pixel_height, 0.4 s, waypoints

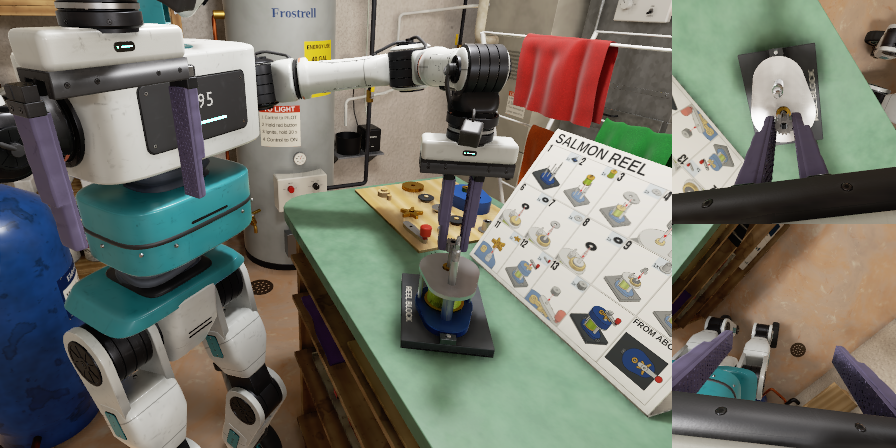R -194 186 397, 0 100 0, -53 0 -85, 128. L 190 333 600, 0 100 0, -99 0 14, 21. Base. Camera 476, 1 45 89, 100 -1 0

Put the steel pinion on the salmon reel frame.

R140206290 L450255117500500500488 B500500500
